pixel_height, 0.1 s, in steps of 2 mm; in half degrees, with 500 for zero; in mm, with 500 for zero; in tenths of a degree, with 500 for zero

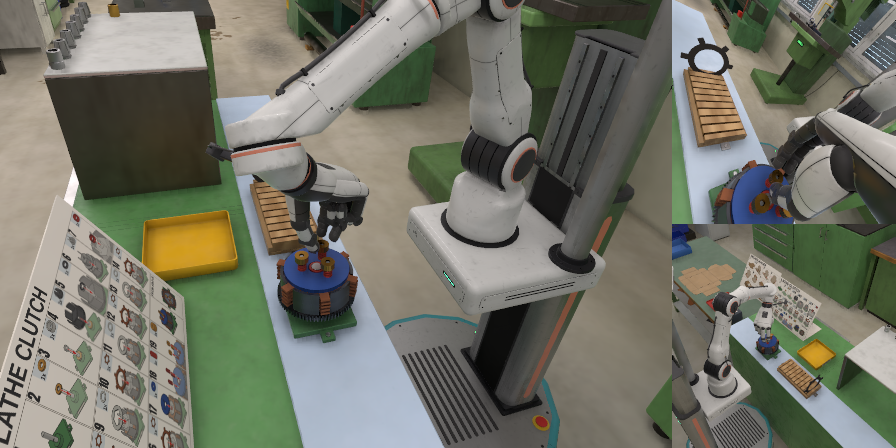R -9 510 662, 4 100 6, 57 -7 82, 22, tips 21 47 175, 33 88 177, 9 93 178, -14 59 82, -31 58 74. Base. Camera 1498, 2 59 81, 100 -4 0

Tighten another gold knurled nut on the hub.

R320236494501442501503t500497501i500501500m500498500r500499505l501498503 B500500500
